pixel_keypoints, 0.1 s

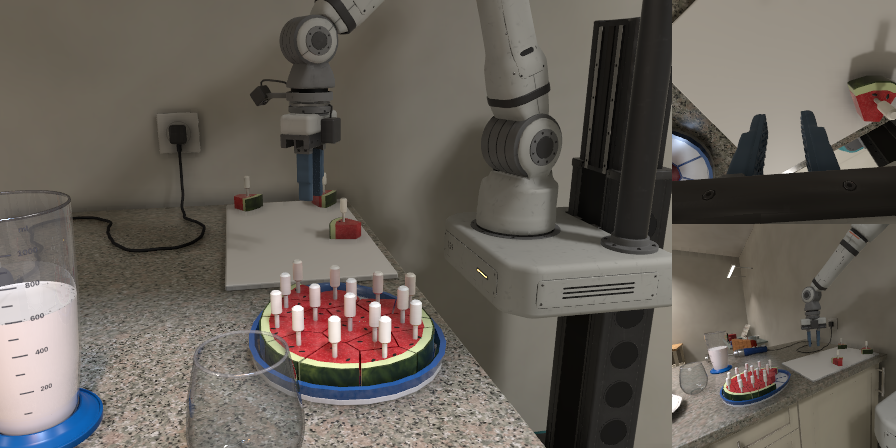R -39 -52 933, 0 96 27, 37 -25 90, 28. Camera 323, -1 -96 -28

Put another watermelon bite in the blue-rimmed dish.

R475328558468441560484433554
